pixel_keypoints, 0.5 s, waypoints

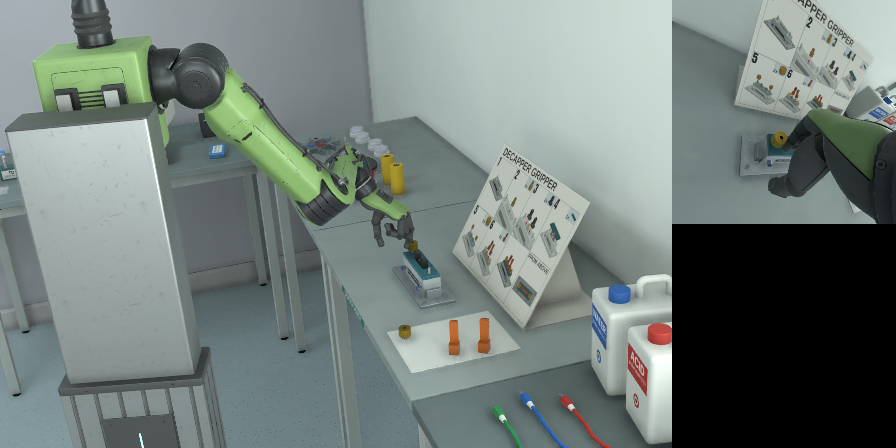R 135 43 2134, 6 91 40, 96 6 -28, 28, tips 15 17 125, 14 77 126, 7 44 74, -10 41 66. Base. Camera 979, -10 -91 -39

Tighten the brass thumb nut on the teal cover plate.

R564448510557518510574520511t500500500i500499500m500500500r500500500 B500500501
